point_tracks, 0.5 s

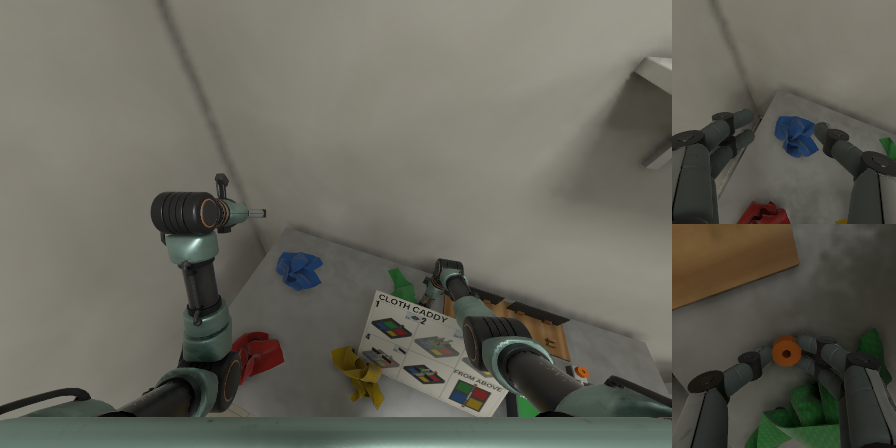R 367 304 908, 0 65 76, -60 61 -52, 21, tips 0 -19 145, 12 20 146, -12 19 146. L -238 -28 594, 0 -4 100, 100 0 0, 59, tips 0 39 146, 12 -38 147, -12 -38 147. Base. Head 0 49. Camera 1700, 0 -66 -75
0: (435.6, 284.8, 0.817)
1: (427.5, 294.1, 0.919)
2: (423.6, 302.1, 0.897)
3: (0.000, -0.019, 0.145)
4: (0.012, 0.020, 0.146)
5: (-0.012, 0.019, 0.146)
10: (222.4, 212.3, 0.474)
11: (260.1, 212.4, 0.594)
12: (230.2, 212.4, 0.594)
13: (0.000, 0.039, 0.146)
14: (0.012, -0.038, 0.147)
15: (-0.012, -0.038, 0.147)
base: (0.000, 0.000, 0.000)
head: (0.000, 0.849)

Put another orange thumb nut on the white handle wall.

0: (436.3, 284.3, 0.812)
1: (427.4, 295.1, 0.909)
2: (424.9, 300.2, 0.896)
3: (0.000, -0.013, 0.143)
4: (0.012, 0.015, 0.145)
5: (-0.012, 0.015, 0.145)
10: (222.6, 212.3, 0.475)
11: (260.3, 212.4, 0.594)
12: (230.2, 212.4, 0.594)
13: (0.000, 0.038, 0.146)
